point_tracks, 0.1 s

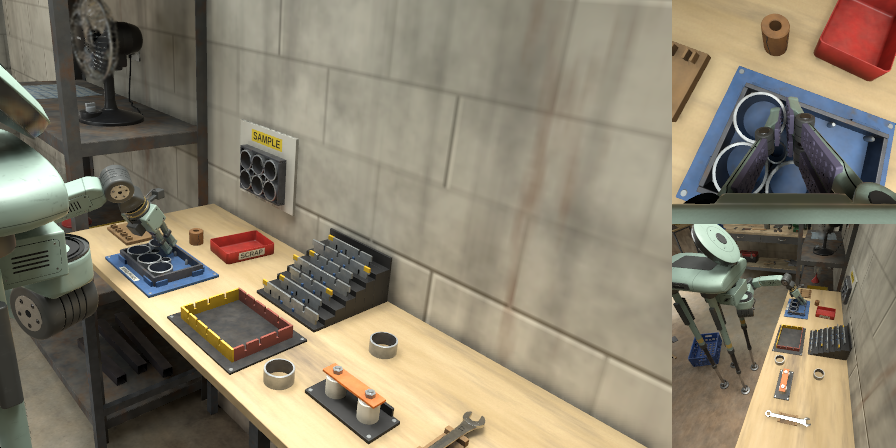R -452 53 1529, 25 60 76, 88 18 -43, 5. Camera 697, 7 -93 -37
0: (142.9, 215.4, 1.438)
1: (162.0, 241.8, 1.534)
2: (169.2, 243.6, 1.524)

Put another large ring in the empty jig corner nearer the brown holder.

0: (143.0, 217.6, 1.440)
1: (162.8, 244.0, 1.536)
2: (168.5, 245.5, 1.527)
